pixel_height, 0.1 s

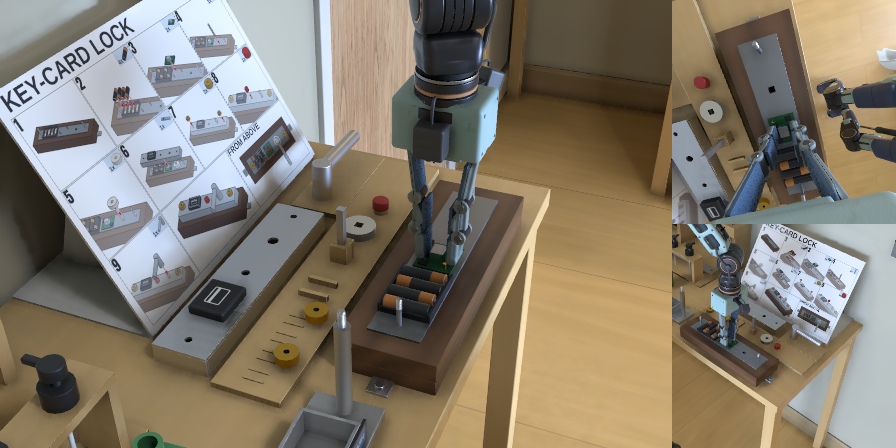R 98 601 842, 0 100 -1, 91 0 -42, 23. Base. Camera 668, -2 56 83, 100 3 0

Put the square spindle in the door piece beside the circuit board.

R438237071500500500507
